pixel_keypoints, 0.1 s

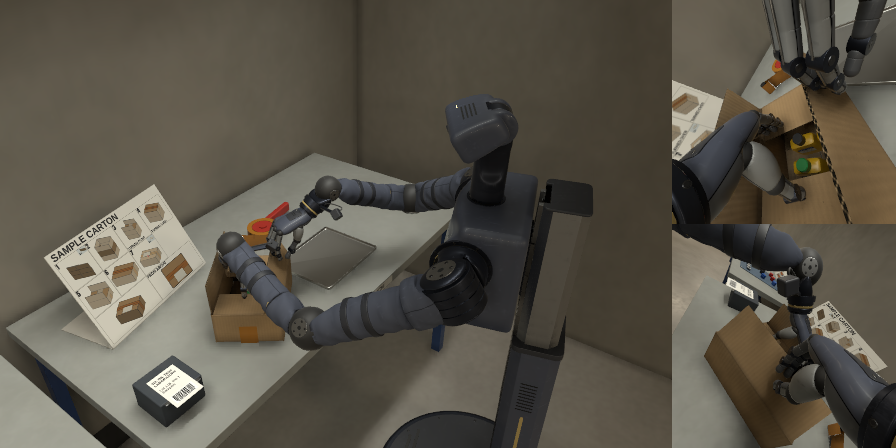R -146 86 1564, -21 88 43, -87 4 -49, 11, tips 15 34 125, 21 59 125, 4 60 126, -13 59 121, -28 62 109. L -261 162 1578, 2 84 54, 21 53 -83, 96, tips 14 9 123, 22 -106 124, 4 -106 125, -13 -107 122, -28 -103 103. Base. Camera 1088, -2 -84 -54

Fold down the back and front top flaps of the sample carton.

R448496507448551508436553506t500500500i500500500m500501500r500501501 L402534501408606501405568501t502499500i500500500m501500500r500500500l500499500 B500500500
